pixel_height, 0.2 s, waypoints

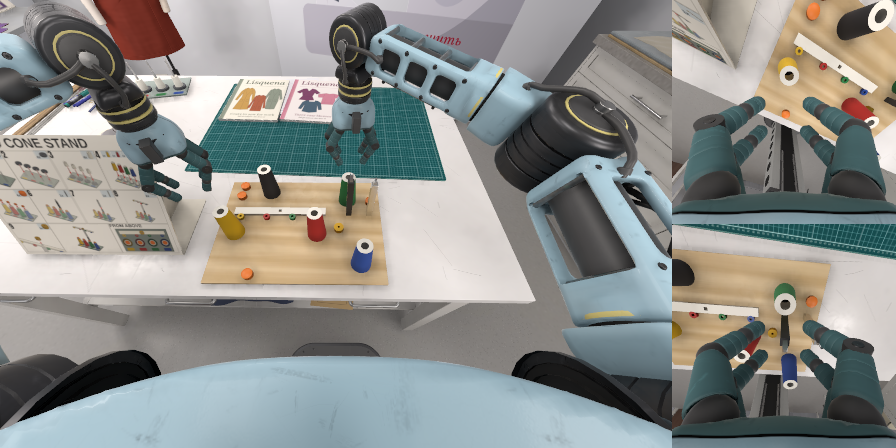R 34 354 420, 0 100 0, 100 0 8, 38, tips 19 -27 131, 19 27 131, -19 27 131, -19 -27 131. L -285 325 299, 1 100 0, 89 -1 46, 38, tips 18 27 131, 19 -27 131, -19 -27 131, -19 27 131. Base. Head 0 57. Camera 558, 0 84 54, 100 0 0

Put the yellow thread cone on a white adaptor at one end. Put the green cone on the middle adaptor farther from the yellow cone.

R349155197500500500501i500500500m500500500r500500500 L190184227500500500501t500500500i500500500m500500500r500500500 B500500500
